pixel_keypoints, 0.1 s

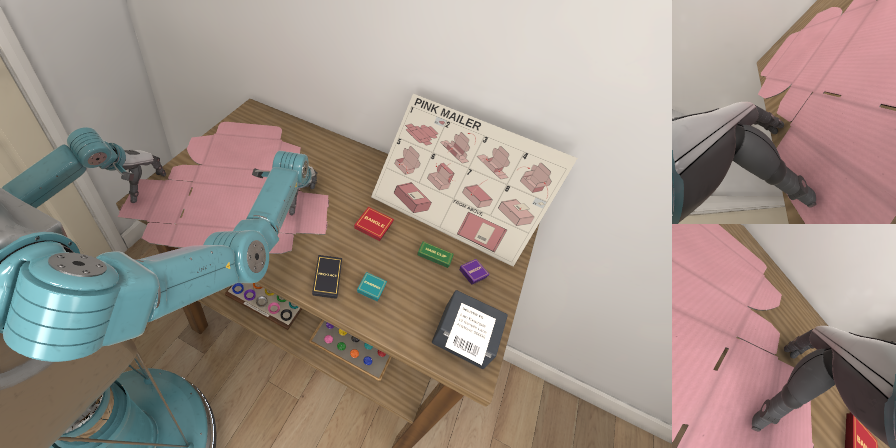R -98 -75 1133, -9 66 74, 34 -68 65, 96, tips 15 -12 123, 21 106 124, 4 105 125. L -515 -107 1116, -9 66 75, -35 68 -64, 96, tips 15 12 123, 21 -106 124, 4 -106 125. Base. Camera 841, 8 -64 -76

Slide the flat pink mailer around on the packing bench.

R463412498453483496470443497t500500500i500500500m501502500 L301391499299464497327425499m500498501 B500500500
